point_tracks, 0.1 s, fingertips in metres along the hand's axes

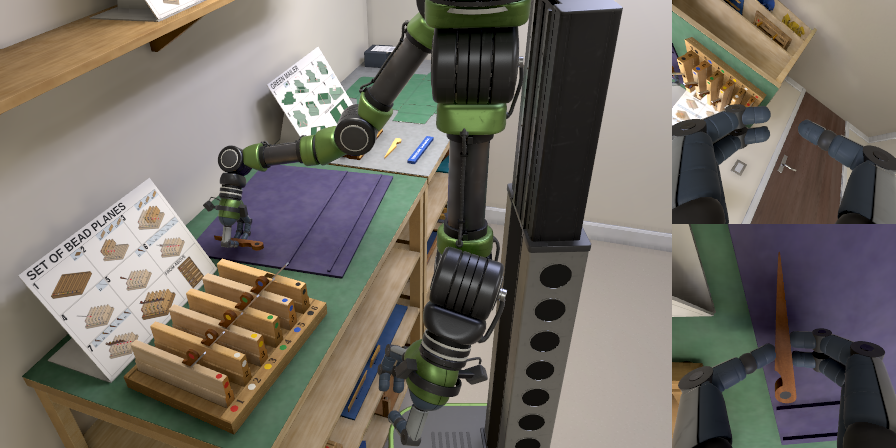R -270 56 1639, 8 81 58, 33 -57 75, 11, tips 0 -15 128, 12 13 130, -12 13 130. L 76 254 837, -38 56 74, 4 80 -60, 27, tips 0 23 129, 12 -21 130, -12 -21 130. Base. Camera 972, -8 -83 -55
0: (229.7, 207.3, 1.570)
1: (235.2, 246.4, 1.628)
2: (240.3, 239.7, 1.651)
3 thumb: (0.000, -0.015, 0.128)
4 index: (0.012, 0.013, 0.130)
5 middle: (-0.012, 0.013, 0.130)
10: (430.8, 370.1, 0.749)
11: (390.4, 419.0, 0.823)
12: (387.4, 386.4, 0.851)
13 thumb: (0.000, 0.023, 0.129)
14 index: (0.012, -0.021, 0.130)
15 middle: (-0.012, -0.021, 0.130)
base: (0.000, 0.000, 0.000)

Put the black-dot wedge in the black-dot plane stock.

0: (228.1, 197.8, 1.554)
1: (234.7, 236.4, 1.616)
2: (238.0, 232.2, 1.631)
3 thumb: (0.000, -0.010, 0.125)
4 index: (0.012, 0.009, 0.128)
5 middle: (-0.012, 0.008, 0.128)
10: (431.0, 370.2, 0.748)
11: (390.6, 419.0, 0.823)
12: (387.6, 386.5, 0.851)
